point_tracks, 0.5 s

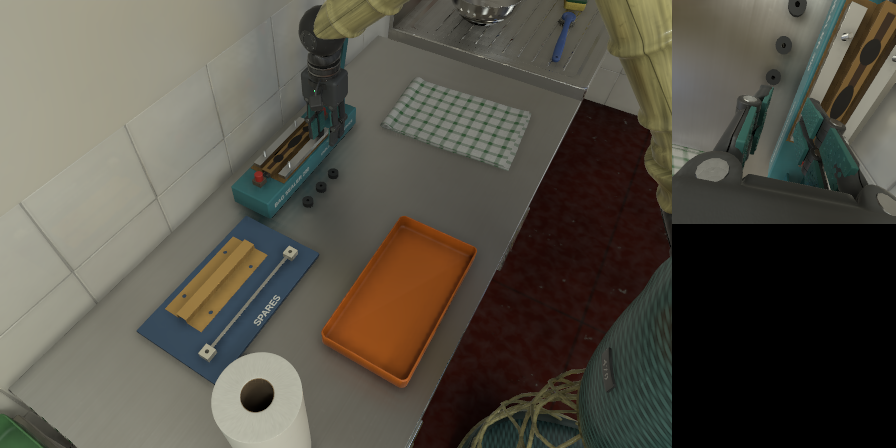R -20 -205 1073, 2 62 78, -87 -37 32, 36. Base. Camera 832, -1 -62 -78
0: (323.7, 81.8, 0.980)
1: (336.8, 132.7, 1.065)
2: (314.6, 124.7, 1.082)
base: (0.000, 0.000, 0.000)

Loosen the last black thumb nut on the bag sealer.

0: (314.8, 70.0, 1.005)
1: (322.3, 124.2, 1.083)
2: (312.6, 109.4, 1.115)
